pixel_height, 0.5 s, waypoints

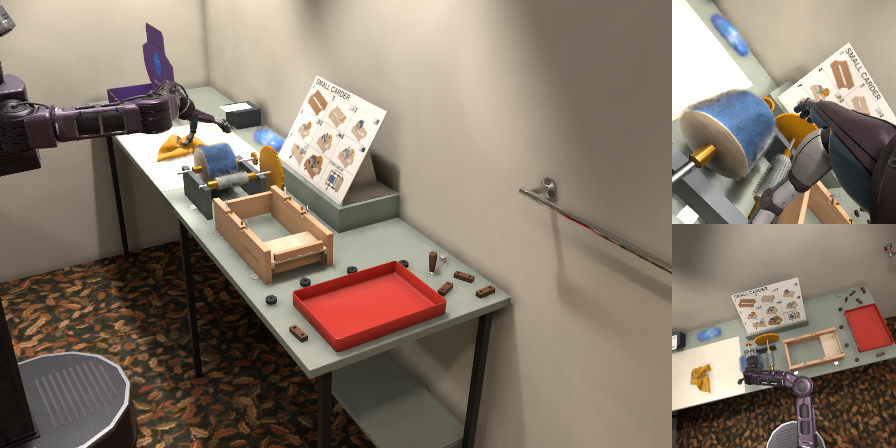R -388 756 1975, 13 99 -2, 76 -9 64, 81, tips 13 -31 89, 18 110 90, 3 110 91, -10 111 88, -26 105 70. Base. Camera 963, 1 47 88, 100 -1 0

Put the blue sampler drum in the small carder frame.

R210135197503519514500t499500501i500500500m500500500r500500500l500500500 B500500500
